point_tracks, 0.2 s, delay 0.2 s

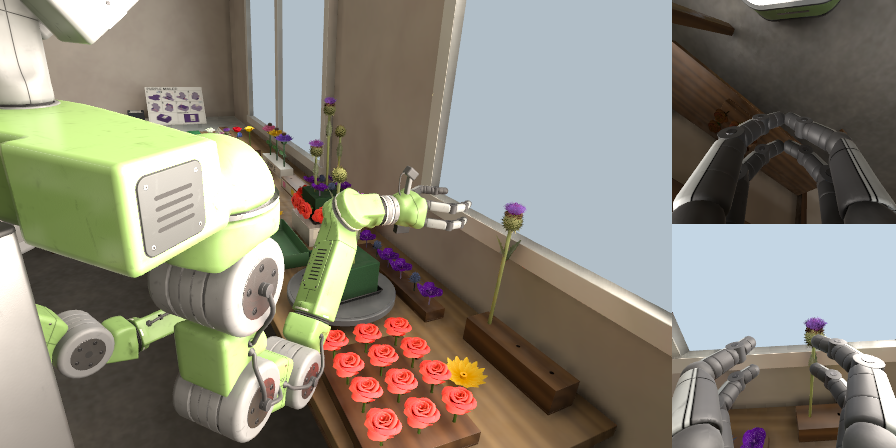R 250 -40 930, 91 -8 40, 40 41 -82, 61, tips 19 -39 147, 18 39 147, -18 39 146, -18 -38 146. L -236 401 1128, 19 88 43, -88 -4 47, 0, tips 18 7 146, 18 -6 146, -18 -6 146, -18 7 146. Base. Camera 1530, 4 -92 -40
0: (403.5, 207.9, 0.881)
1: (439.4, 197.7, 0.963)
2: (462.7, 211.8, 0.896)
3: (0.019, -0.039, 0.147)
4: (0.018, 0.039, 0.147)
5: (-0.018, 0.039, 0.146)
6: (-0.018, -0.038, 0.146)
10: (231.6, 340.9, 1.077)
11: (241.8, 375.3, 1.133)
12: (247.8, 376.8, 1.123)
13: (0.018, 0.007, 0.146)
14: (0.018, -0.006, 0.146)
15: (-0.018, -0.006, 0.146)
16: (-0.018, 0.007, 0.146)
base: (0.000, 0.000, 0.000)

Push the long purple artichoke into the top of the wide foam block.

0: (439.3, 230.5, 0.858)
1: (472.7, 215.9, 0.939)
2: (500.0, 230.7, 0.871)
6: (-0.018, -0.039, 0.146)
10: (231.6, 340.9, 1.077)
11: (241.8, 375.3, 1.133)
12: (247.8, 376.9, 1.123)
13: (0.018, 0.005, 0.145)
14: (0.018, -0.003, 0.145)
15: (-0.018, -0.003, 0.144)
16: (-0.018, 0.003, 0.144)
